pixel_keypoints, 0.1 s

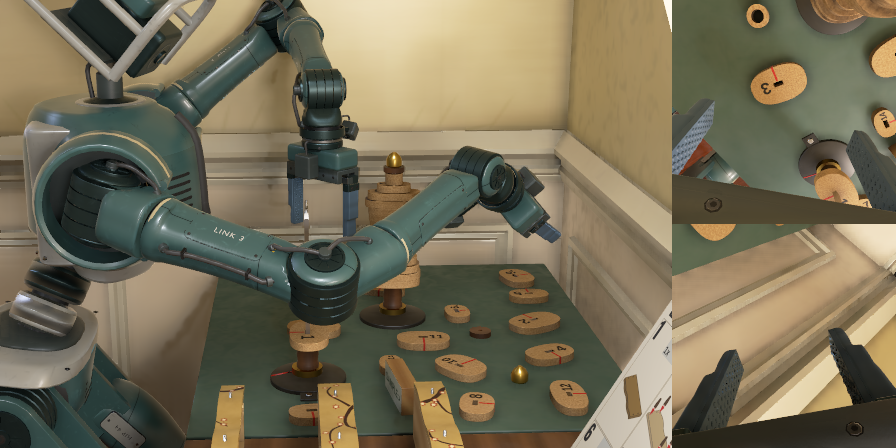R 305 -11 1656, 54 29 79, -45 -69 56, 68. L -21 -3 1714, 0 96 27, 72 19 -67, 104. Base. Camera 644, 0 -96 -27

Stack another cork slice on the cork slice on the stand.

R662486544715557532680515539 L485384500514507500458485500
